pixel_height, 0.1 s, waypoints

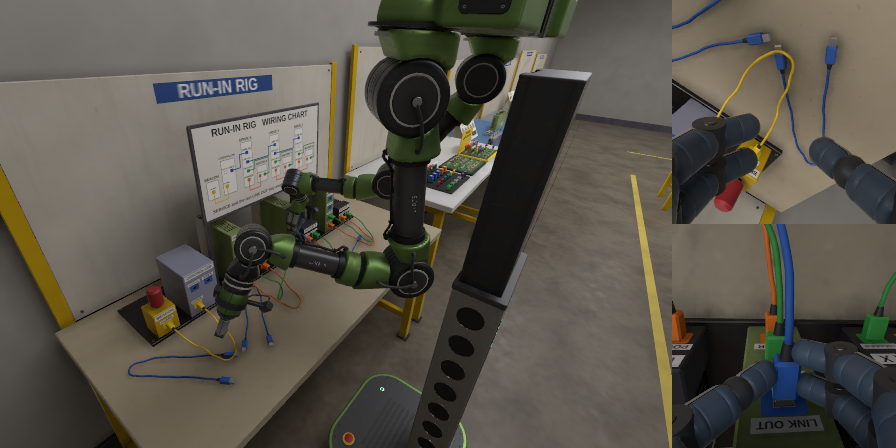R -129 693 1150, -14 99 -3, -47 -10 -88, 8, tips 0 -12 145, 12 13 146, -12 14 147. L -228 600 565, -28 91 31, -19 27 -94, 30, tips 0 24 145, 12 -23 146, -12 -23 147. Base. Camera 843, 2 50 87, 100 -5 0

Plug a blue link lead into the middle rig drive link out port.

R294227151501500500492t500516493i500488495m500484493 L228318243499501500499t500498500i500500500m500501500 B500500500
